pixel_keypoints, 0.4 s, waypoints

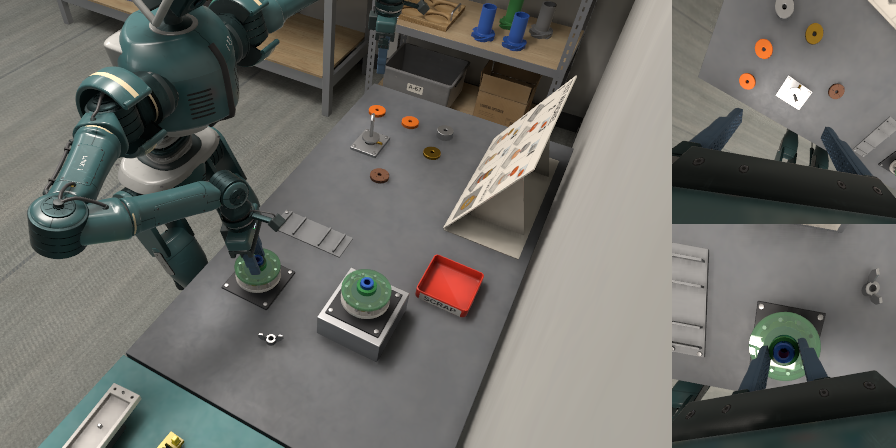R -171 80 1216, 16 69 70, -9 72 -69, 39. L 122 -432 1455, -4 69 73, -15 72 -68, 110. Base. Camera 1862, 4 -69 -72

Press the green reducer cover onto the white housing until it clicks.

R405495501424532507417574494 L551183500 B500500500
